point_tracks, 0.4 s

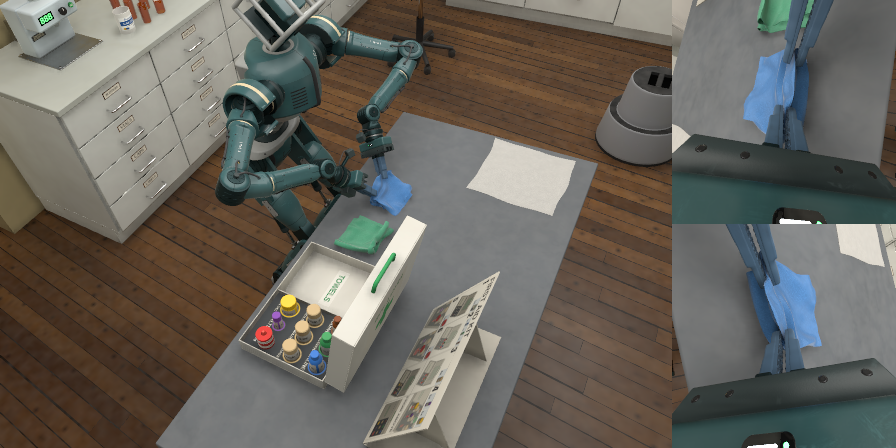R 116 -101 1838, 74 32 59, 65 -12 -75, 6. L 155 -160 1886, 23 97 2, -66 14 74, 5. Base. Camera 1343, -8 -67 -74
0: (343.5, 178.4, 1.767)
1: (367.9, 192.4, 1.848)
2: (373.4, 191.2, 1.828)
10: (373.5, 139.6, 1.884)
11: (379.0, 175.6, 1.895)
12: (384.4, 174.1, 1.877)
base: (0.000, 0.000, 0.000)

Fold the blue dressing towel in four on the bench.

0: (337.4, 180.3, 1.788)
1: (362.4, 194.1, 1.867)
2: (368.0, 192.6, 1.846)
10: (367.6, 141.6, 1.906)
11: (373.6, 177.1, 1.915)
12: (379.1, 175.3, 1.895)
